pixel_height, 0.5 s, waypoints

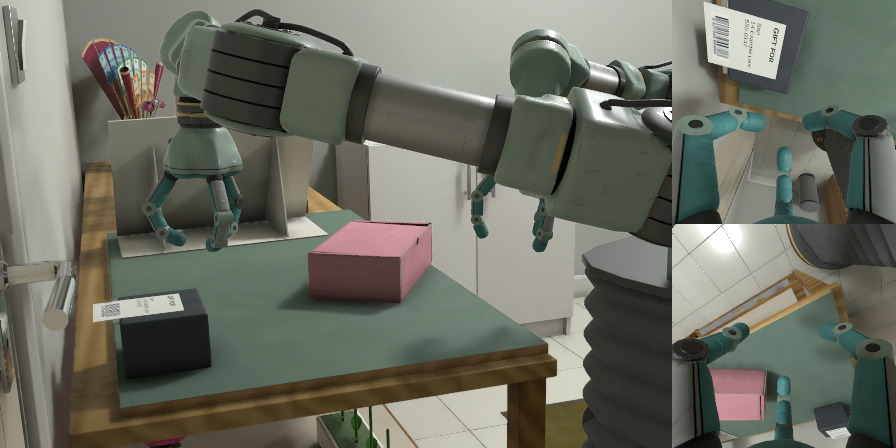R 250 297 1175, -11 99 -1, -68 -8 -73, 87, tips 0 -52 147, 45 25 146, -45 26 147. L -175 259 1021, -6 100 -3, 51 5 86, 44, tips 0 30 133, 26 -15 132, -26 -15 132. Base. Camera 439, -1 23 97, 100 4 0

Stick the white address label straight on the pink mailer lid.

R524231142499500501501t500499500i500500501m500500500 L210240185499500501501t500500500i500500500m500500500 B502544467
